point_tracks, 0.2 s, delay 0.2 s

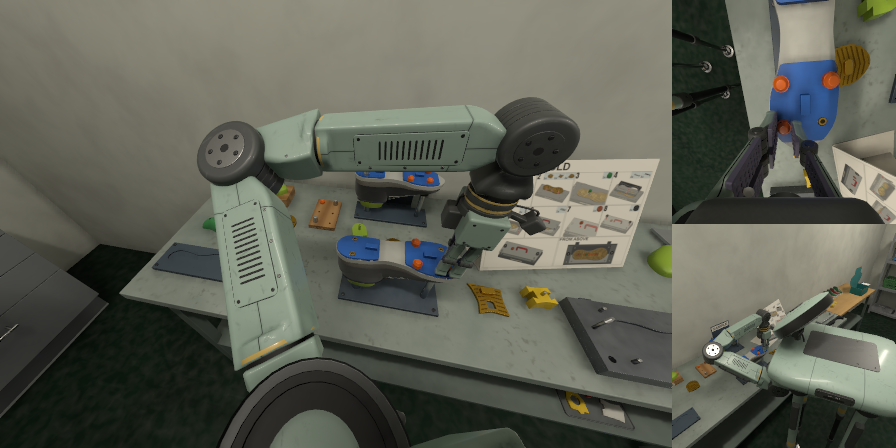R 217 75 429, 0 71 71, 27 -68 68, 17. Base. Head -12 45. Camera 1350, 0 -71 -71
0: (476.1, 216.4, 0.344)
1: (449.1, 270.0, 0.417)
2: (447.6, 254.6, 0.442)
base: (0.000, 0.000, 0.000)
head: (-0.208, 0.784)

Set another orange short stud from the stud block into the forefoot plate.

0: (475.7, 217.5, 0.346)
1: (443.9, 264.4, 0.428)
2: (452.1, 261.2, 0.433)
head: (-0.211, 0.784)
